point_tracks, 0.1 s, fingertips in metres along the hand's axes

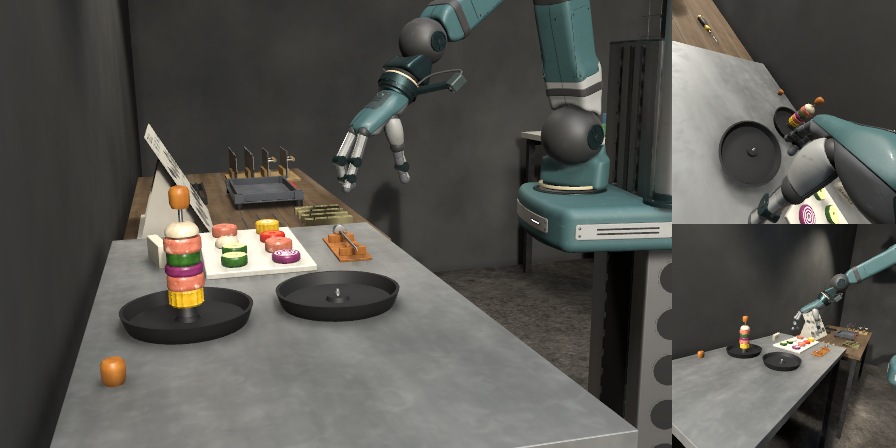R 61 -67 1141, 3 98 21, -81 14 -56, 92, tips 15 -12 123, 19 106 124, 4 85 123. Base. Camera 1200, -3 -98 -21
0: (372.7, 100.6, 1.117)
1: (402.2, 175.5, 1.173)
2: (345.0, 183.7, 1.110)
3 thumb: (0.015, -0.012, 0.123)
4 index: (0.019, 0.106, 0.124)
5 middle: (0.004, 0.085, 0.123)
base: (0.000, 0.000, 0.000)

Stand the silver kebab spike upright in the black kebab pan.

0: (372.7, 100.6, 1.117)
1: (396.9, 176.3, 1.167)
2: (350.8, 182.9, 1.116)
4 index: (0.016, 0.106, 0.124)
5 middle: (0.006, 0.042, 0.079)
